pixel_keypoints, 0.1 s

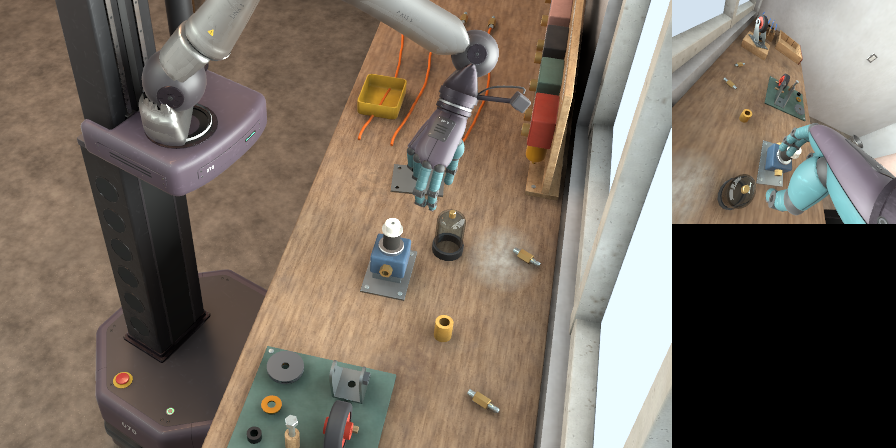R 176 -58 1489, 0 71 71, -56 59 -58, 57, tips 15 11 124, 23 83 125, 6 83 125, -10 41 63, -22 40 58. Base. Camera 1179, 1 -70 -71

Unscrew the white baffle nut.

R582377487594448481559468495t500500500i500500500m500500500r500500502l500500501 B500500500
